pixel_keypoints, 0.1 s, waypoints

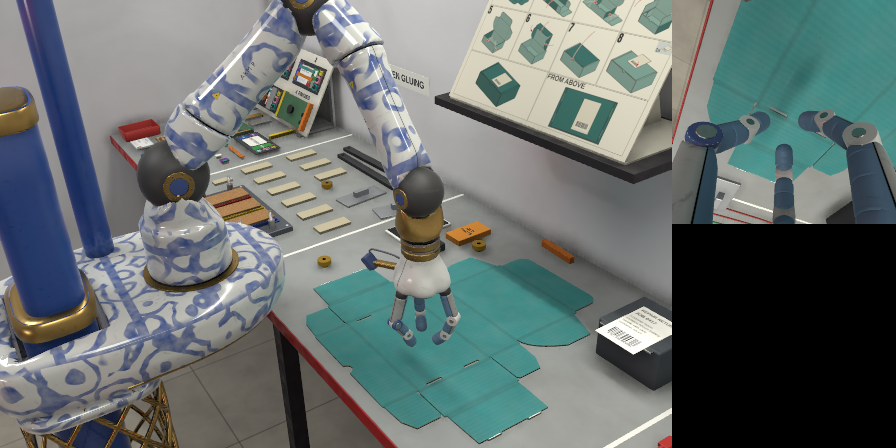R 141 175 1185, 8 88 46, 86 -30 42, 32, tips 0 -24 147, 21 12 147, -20 12 147. Base. Camera 808, -7 -88 -47

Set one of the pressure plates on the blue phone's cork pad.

R605587463594691467617675465t500500500i500501499m500500500 B500500500
